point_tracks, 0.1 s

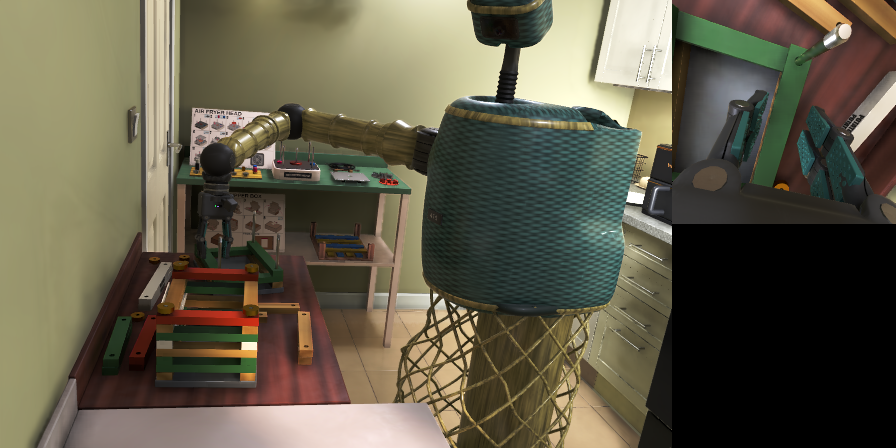R -313 68 1521, -7 99 10, -90 -2 -43, 46. Base. Camera 626, 9 -95 -29
0: (214.7, 202.9, 1.509)
1: (225.1, 249.6, 1.535)
2: (199.7, 249.6, 1.507)
base: (0.000, 0.000, 0.000)

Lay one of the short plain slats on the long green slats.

0: (217.6, 186.7, 1.489)
1: (228.1, 234.3, 1.515)
2: (202.3, 234.0, 1.488)
